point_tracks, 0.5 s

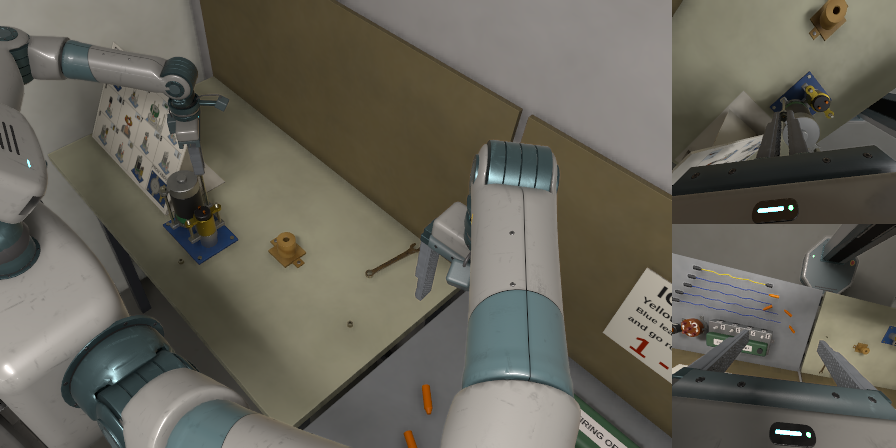R 169 125 770, -1 65 76, -72 -53 45, 128. L -336 -140 1450, -1 65 76, 15 75 -64, 12. Base. Camera 1202, 1 -65 -76
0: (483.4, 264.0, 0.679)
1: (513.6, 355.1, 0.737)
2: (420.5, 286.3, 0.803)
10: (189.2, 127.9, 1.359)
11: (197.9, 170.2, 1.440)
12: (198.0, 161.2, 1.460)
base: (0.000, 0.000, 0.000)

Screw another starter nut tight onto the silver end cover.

0: (483.4, 264.1, 0.679)
1: (513.5, 355.1, 0.737)
2: (420.4, 286.2, 0.803)
10: (189.3, 127.7, 1.359)
11: (202.4, 171.0, 1.438)
12: (193.5, 160.2, 1.462)
